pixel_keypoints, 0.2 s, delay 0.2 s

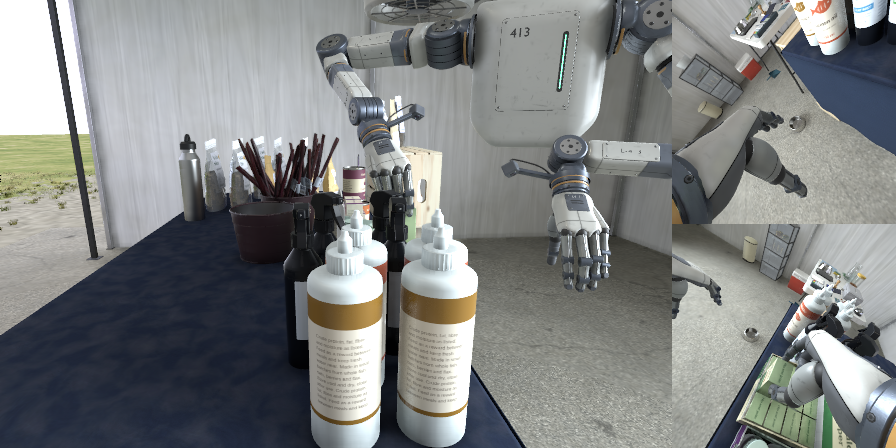R 133 -33 761, 23 95 22, 10 20 -97, 25, tips 16 19 125, 15 73 125, 6 45 62, -10 43 56, -22 41 51. L 403 82 702, 1 97 25, 22 -24 94, 96, tips 15 12 123, 21 -106 124, 4 -106 125, -13 -107 122, -28 -104 102. Camera 1079, -1 -97 -25

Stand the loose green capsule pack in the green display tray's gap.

R554418515564505504569509525t501509498i501491498m500500500r500500500l501499501
